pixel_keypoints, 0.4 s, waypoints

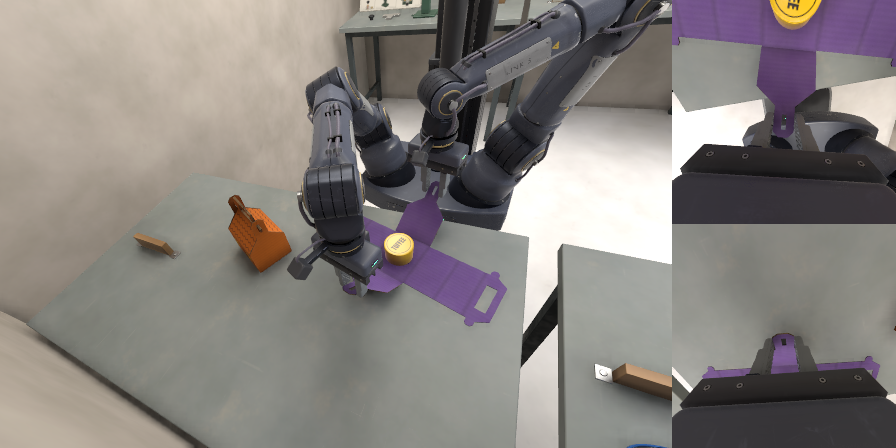R 31 111 559, 15 69 71, -76 -38 53, 30. L 225 -82 696, 18 66 73, -76 -38 53, 30. Base. Camera 570, -16 -67 -72

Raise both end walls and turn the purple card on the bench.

R508532504530606498504582508 L599381511584440515609454505 B501501500
